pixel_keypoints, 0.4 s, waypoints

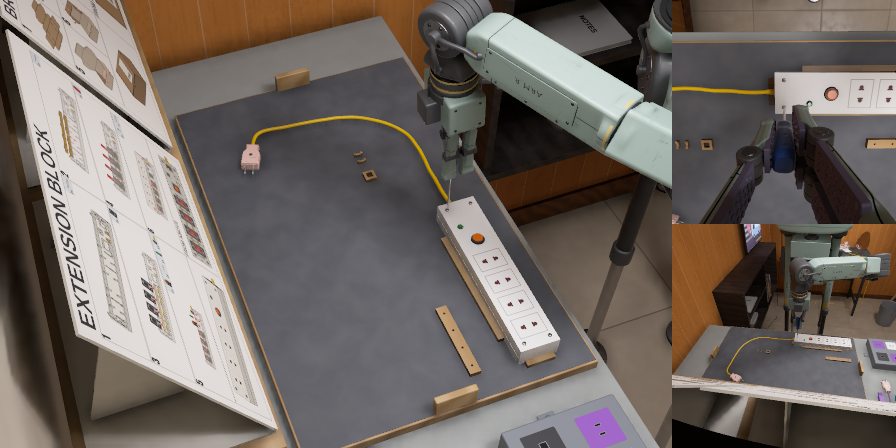R 165 -90 1341, 9 63 77, 33 71 -62, 14. Base. Camera 1124, -2 -65 -76

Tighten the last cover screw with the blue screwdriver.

R619312497606400494624404506 B500500500
